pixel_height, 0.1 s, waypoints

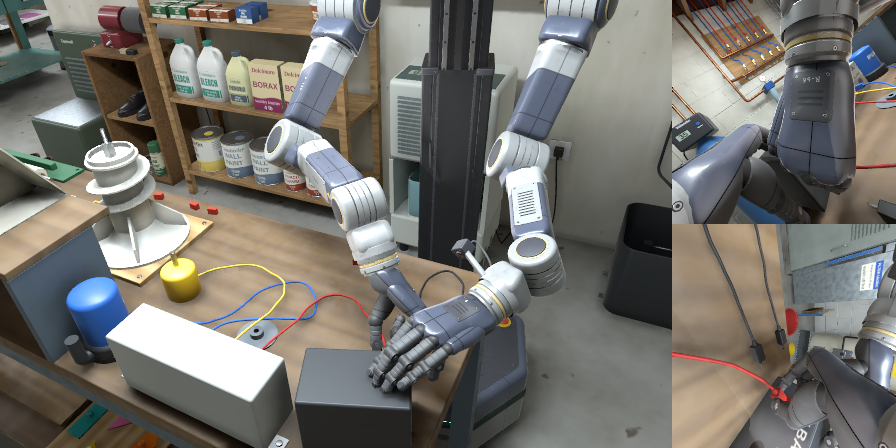R 34 624 531, -36 76 -54, 93 31 -18, 3, tips 17 33 124, 17 56 125, 7 45 63, -10 43 56, -22 42 51. L 55 594 478, -49 82 -28, 72 57 40, 96, tips 15 12 123, 21 -106 124, 3 -107 125, -13 -107 122, -28 -104 102. Base. Camera 675, -4 57 82, 100 7 0

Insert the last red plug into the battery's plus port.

R385361052499500494497t503533484i505467481m500500500r500500500l501499501 L406377067503500496493t500500500i500509503m500514503r500501500 B500500500
